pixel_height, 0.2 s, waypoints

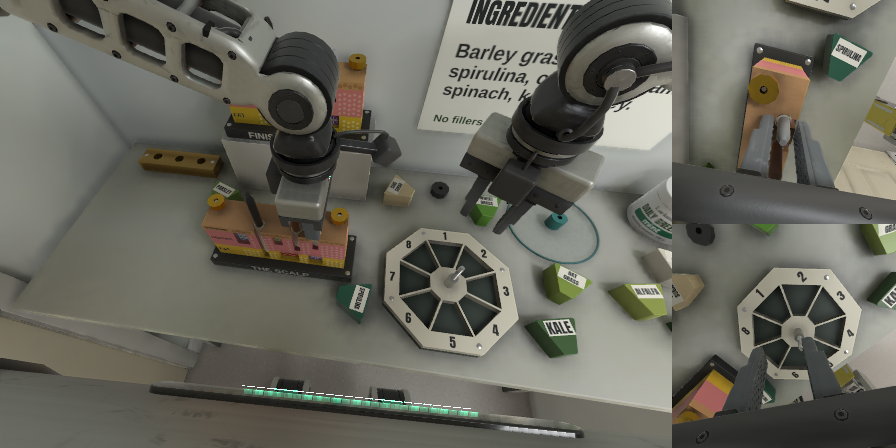R 198 314 218, 0 100 0, 78 0 -62, 35. L -31 346 225, 0 100 0, -14 0 -99, 21. Base. Head 5 57. Camera 480, 0 84 54, 100 0 0

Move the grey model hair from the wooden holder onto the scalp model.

L313219143
